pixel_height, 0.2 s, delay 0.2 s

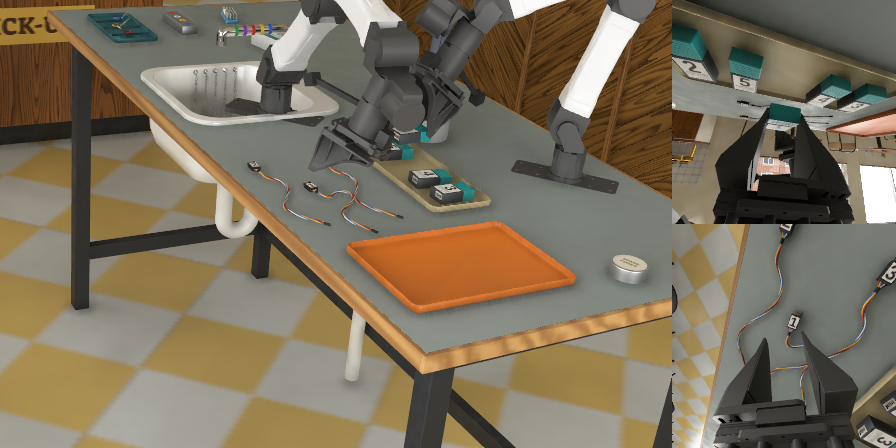R 48 725 1783, -33 94 -1, 44 16 89, 44. L 238 703 1942, -48 80 -36, 56 -3 -83, 38. Camera 783, 4 43 90, 99 -10 0

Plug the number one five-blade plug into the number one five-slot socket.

R316169039507500503497 L424127080500500500490
